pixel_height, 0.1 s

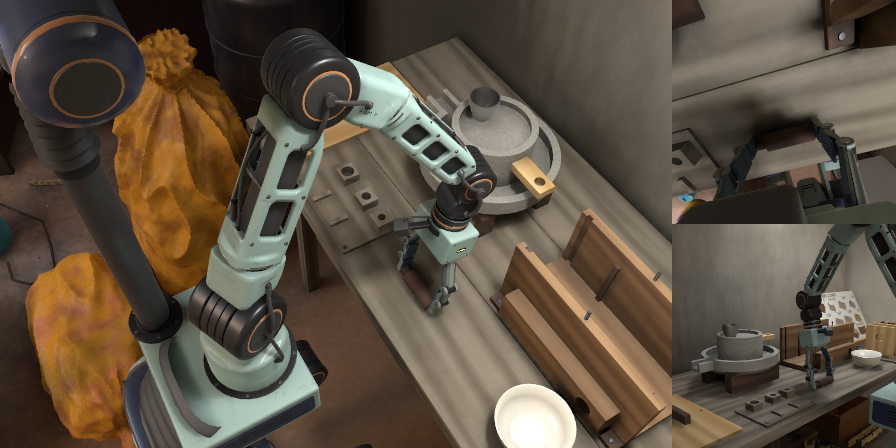R 133 1049 624, -19 98 -11, 48 0 -88, 91. Base. Camera 1070, -2 81 59, 100 2 0

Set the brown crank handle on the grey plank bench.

R419283021500500500515
